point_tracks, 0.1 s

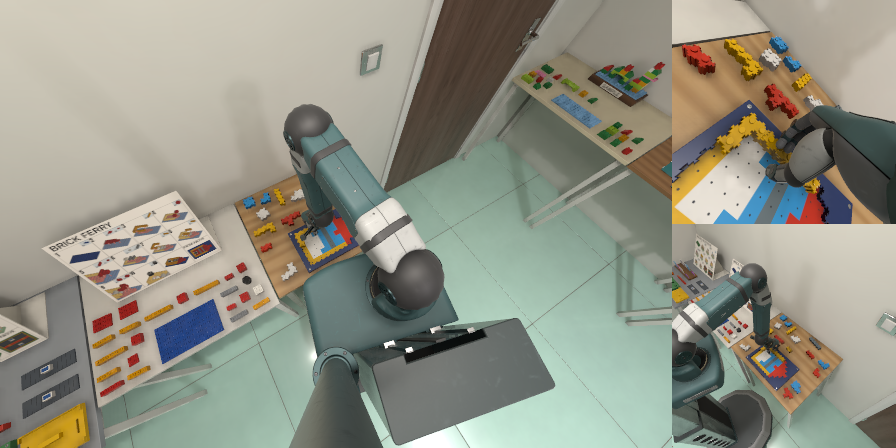R -99 22 1037, 10 56 82, -55 -66 51, 28, tips 15 24 124, 21 65 123, 4 70 125. Base. Camera 995, 0 -42 -91
0: (305.6, 211.3, 0.938)
1: (314.3, 232.2, 1.025)
2: (308.6, 224.6, 1.050)
3: (0.015, 0.024, 0.124)
4: (0.021, 0.065, 0.123)
5: (0.004, 0.070, 0.125)
base: (0.000, 0.000, 0.000)

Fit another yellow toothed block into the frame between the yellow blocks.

0: (306.2, 212.8, 0.945)
1: (315.3, 234.0, 1.029)
2: (309.1, 225.9, 1.056)
4: (0.022, 0.073, 0.126)
5: (0.004, 0.069, 0.125)
